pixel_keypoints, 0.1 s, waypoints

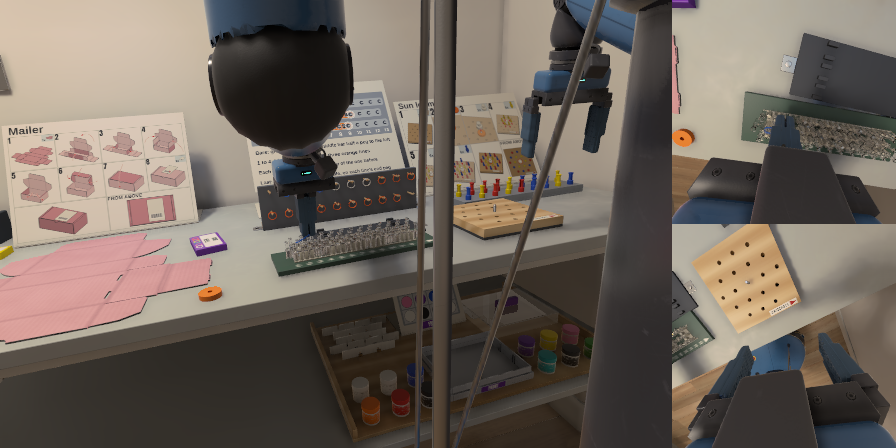R 380 -131 638, 9 91 42, 100 -7 -4, 94. L -51 6 667, 4 90 43, 95 -16 26, 1. Base. Camera 250, -8 -96 -28

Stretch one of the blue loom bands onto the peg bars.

R733271500 L465403520479502504465505502 B500500500
